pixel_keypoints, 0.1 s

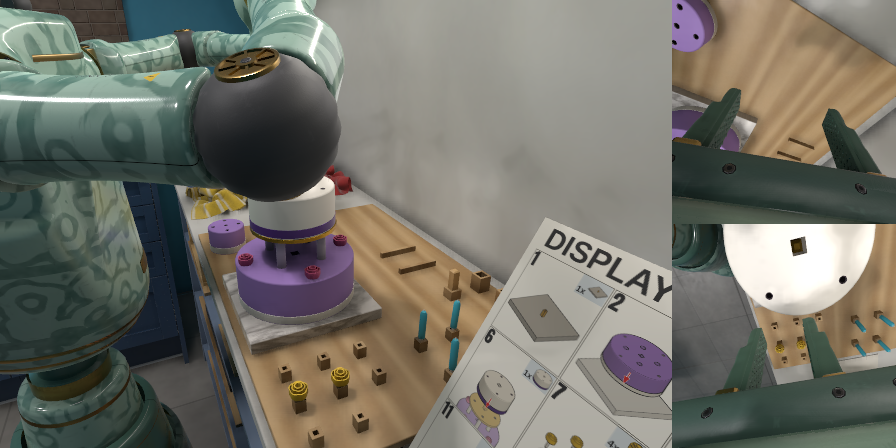R -67 -67 577, 1 91 41, 91 -17 37, 37. L -104 -156 947, 11 96 26, 79 -25 57, 80. Base. Camera 431, -1 -91 -40

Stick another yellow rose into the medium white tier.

R457322453439473453484461458 L443306500 B500500500
